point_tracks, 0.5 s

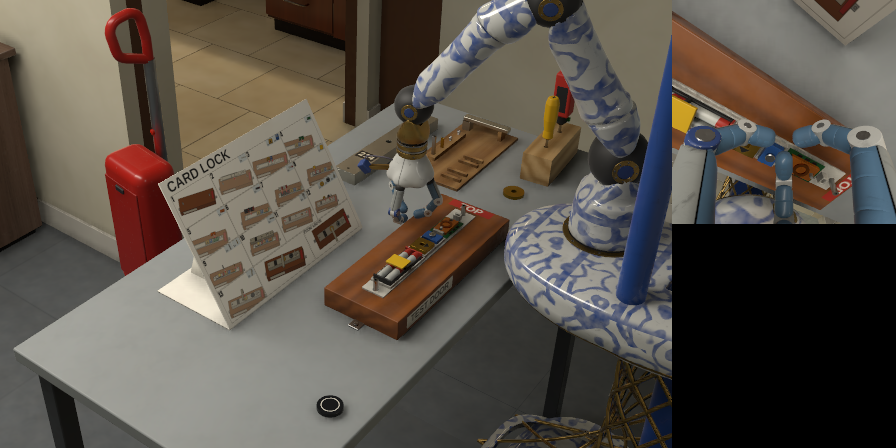R 145 -15 1902, 0 83 56, 55 -47 69, 21, tips 0 -18 133, 16 9 133, -16 9 133. Base. Camera 1151, 0 -83 -56
0: (409.8, 164.4, 1.835)
1: (401.9, 220.3, 1.888)
2: (411.9, 211.0, 1.916)
3: (0.000, -0.018, 0.133)
4: (0.016, 0.009, 0.133)
5: (-0.016, 0.009, 0.133)
base: (0.000, 0.000, 0.000)

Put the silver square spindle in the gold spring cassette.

0: (419.4, 133.8, 1.939)
1: (412.0, 187.7, 1.992)
2: (420.5, 179.0, 2.022)
4: (0.015, 0.009, 0.132)
5: (-0.015, 0.009, 0.133)
